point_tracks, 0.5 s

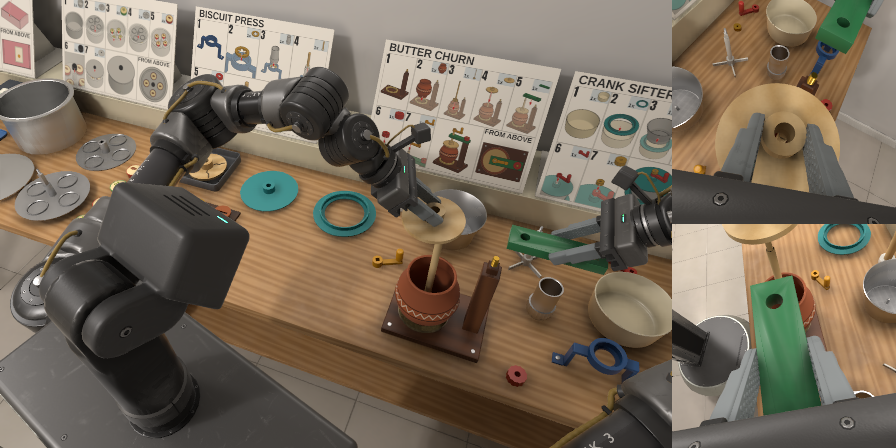R 368 37 784, -66 27 70, 37 -69 62, 41. L 171 -24 833, 73 50 48, -7 74 -67, 35. Camera 931, -1 -67 -74
0: (639.6, 226.0, 0.701)
1: (557.3, 259.3, 0.765)
2: (560.1, 232.6, 0.803)
10: (386.3, 171.3, 0.776)
11: (433.6, 220.5, 0.815)
12: (431.5, 198.0, 0.852)

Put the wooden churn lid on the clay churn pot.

0: (639.4, 225.8, 0.701)
1: (557.4, 256.8, 0.768)
2: (559.7, 234.5, 0.800)
10: (395.7, 185.7, 0.788)
11: (441.4, 225.9, 0.838)
12: (440.5, 217.5, 0.852)
